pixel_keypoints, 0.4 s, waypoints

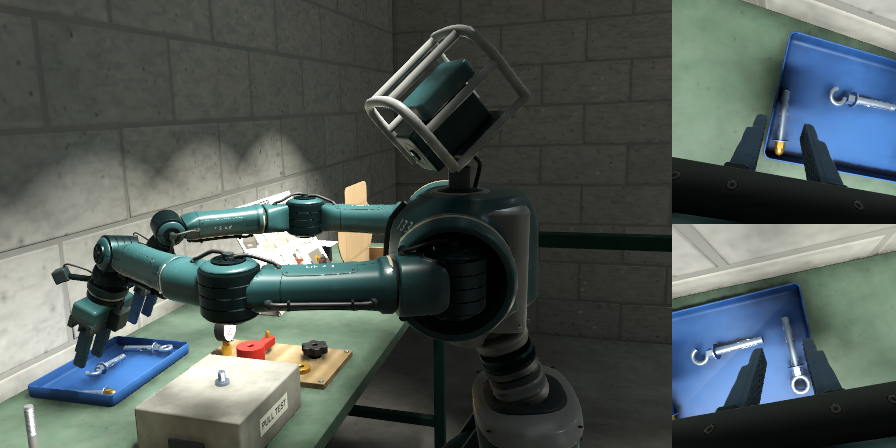R -420 193 1356, -36 89 29, 30 -18 94, 40. L -444 235 1138, -35 89 30, 29 -20 94, 37. Base. Camera 509, -4 -98 -18

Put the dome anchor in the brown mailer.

R326593508304669512317658504 L277643516269718508255733522 B500500500
